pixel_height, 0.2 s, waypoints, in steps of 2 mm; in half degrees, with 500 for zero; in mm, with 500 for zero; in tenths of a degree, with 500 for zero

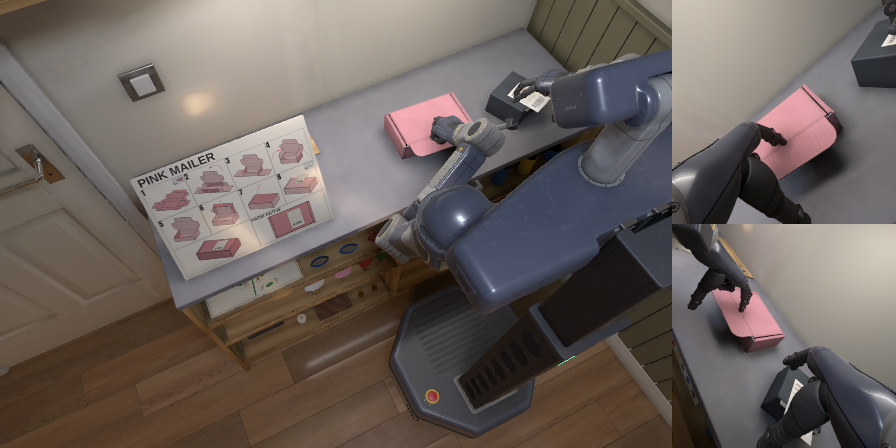R 497 990 876, -11 99 8, -82 -14 56, 96, tips 15 -12 123, 24 105 125, 6 106 126, -10 40 66, -21 39 60. L 265 1049 803, -4 99 10, 36 11 -93, 96, tips 15 12 123, 23 -96 126, 6 -106 125, -10 -40 66, -22 -39 60. Base. Camera 1961, -4 88 47, 100 4 0

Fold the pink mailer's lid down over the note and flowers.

R535107486500500500500t500501501i499501500m500500500r500500500l500500500 L447144456500500500500t500500500i500502500m500500500l500500500 B500500500
